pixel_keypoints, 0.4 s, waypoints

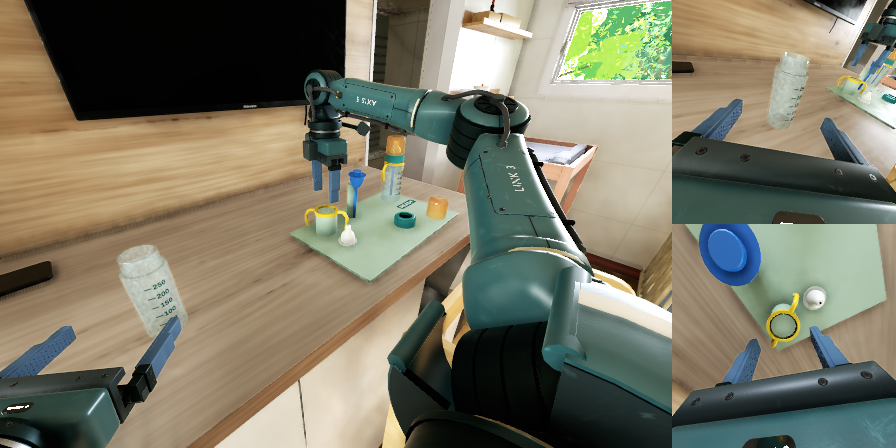R -24 -76 606, -1 88 48, 48 42 -77, 70. L -257 131 312, -12 -32 94, 99 -5 11, 110. Base. Head -49 29. Camera 338, 0 -88 -48

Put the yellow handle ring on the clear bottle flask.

R488390528 L255728803349617694285624714
